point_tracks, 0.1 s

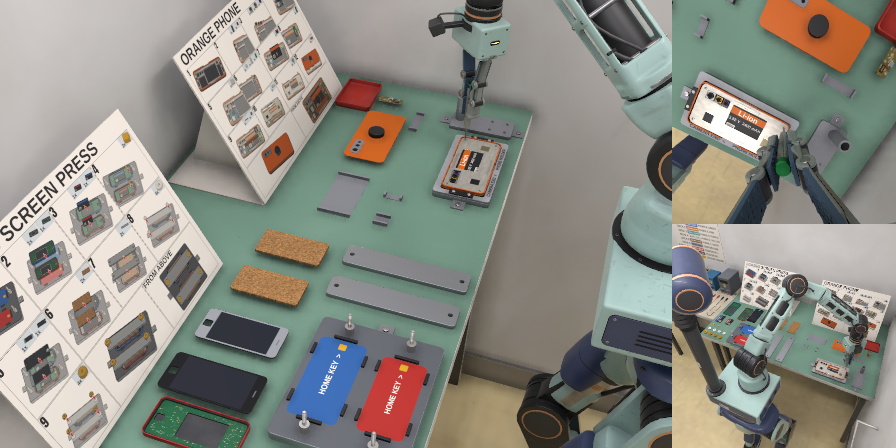R 251 -222 1567, -2 77 64, -40 -59 70, 11. Base. Camera 933, 2 -76 -64
0: (477.2, 46.6, 1.491)
1: (473.6, 108.7, 1.557)
2: (465.0, 100.5, 1.578)
base: (0.000, 0.000, 0.000)

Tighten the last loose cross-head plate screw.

0: (477.8, 45.2, 1.489)
1: (472.2, 105.9, 1.559)
2: (466.7, 100.6, 1.573)
